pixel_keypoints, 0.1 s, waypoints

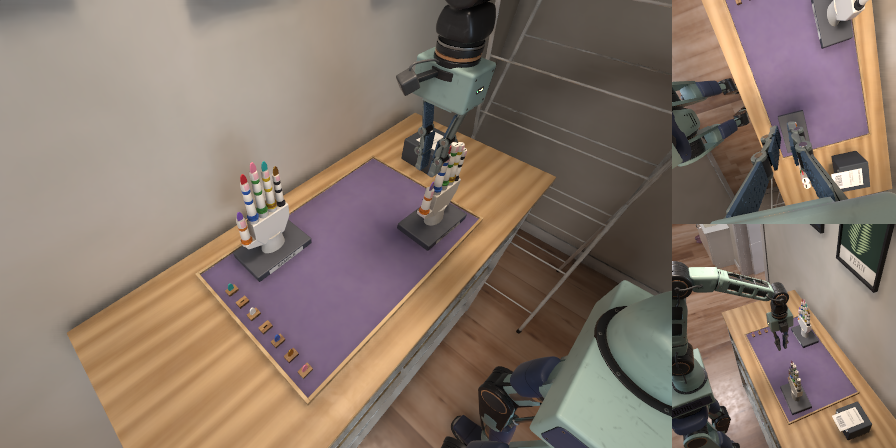R 170 -113 607, 0 66 75, -68 -55 49, 15. Base. Camera 658, 0 -66 -75

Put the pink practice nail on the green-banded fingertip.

R590359489584453490568438491 B500500500
